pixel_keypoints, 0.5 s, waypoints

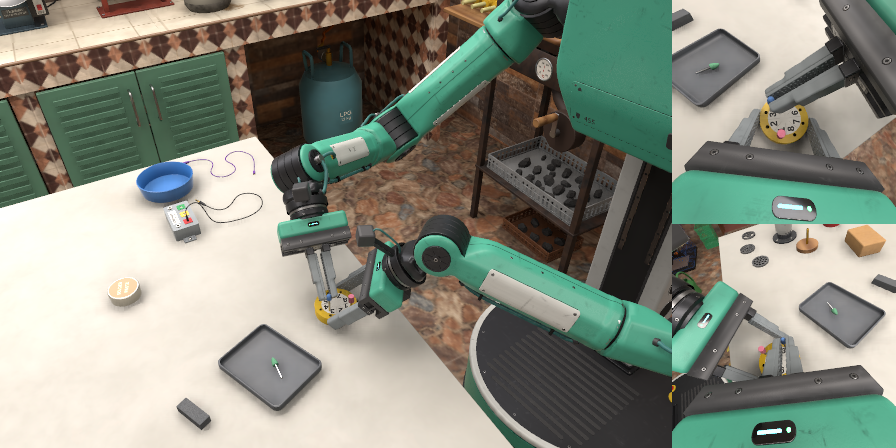R -14 107 884, 23 95 -22, -96 19 -18, 7. L 8 130 912, -69 48 54, 18 -62 77, 69. Camera 686, -5 -78 -62

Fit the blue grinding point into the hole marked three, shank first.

R475498498497603497484608498 L558570500508590498499645502
